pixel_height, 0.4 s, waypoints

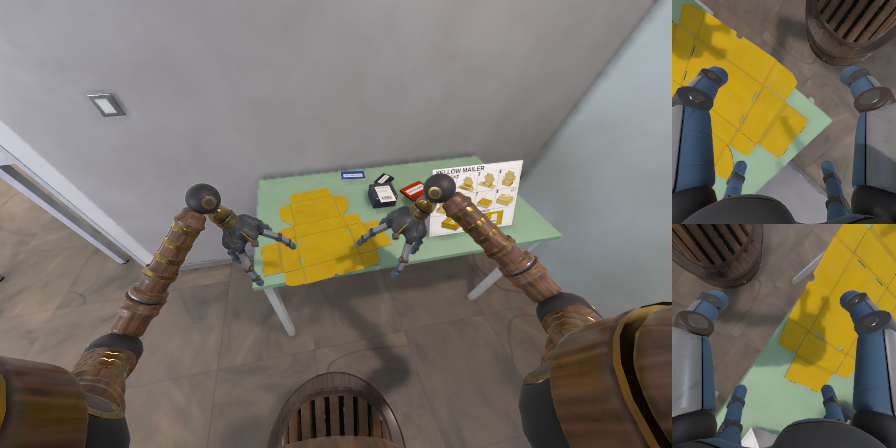R 189 664 473, -33 94 -2, -6 0 100, 195, tips 0 -109 179, 109 0 179, 0 109 179, -109 0 179. L -254 667 445, 34 94 2, 6 0 -100, 195, tips 0 109 179, 109 0 179, 0 -109 179, -109 0 179. Base. Camera 816, 0 75 66, 100 0 0

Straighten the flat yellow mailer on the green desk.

R381238115502491486469t500519503i474500504m500474504r526500504 L269251102496488519468t500480503i474500504m500526504r526500504
